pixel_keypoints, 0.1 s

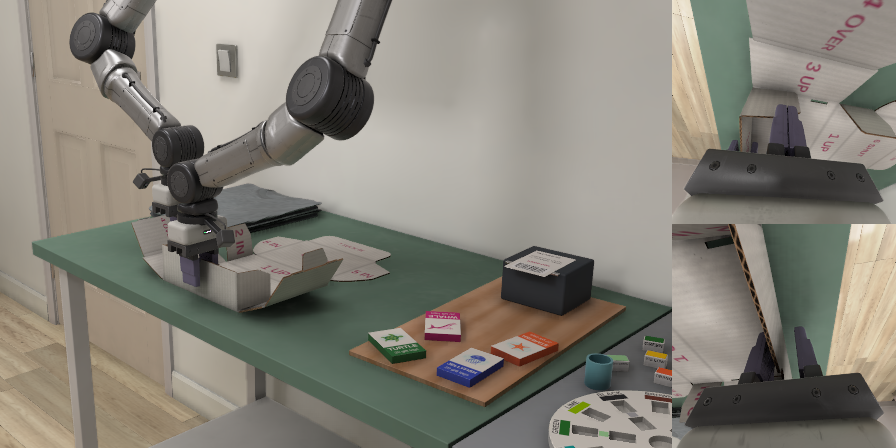R -242 91 1454, -1 96 28, -68 20 -71, 27. L -293 22 1563, -1 96 28, 68 -20 70, 0. Base. Camera 1339, 1 -96 -28

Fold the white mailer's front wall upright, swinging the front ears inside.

R361479500368574494359578507 L343426500351516502341520499 B500500500
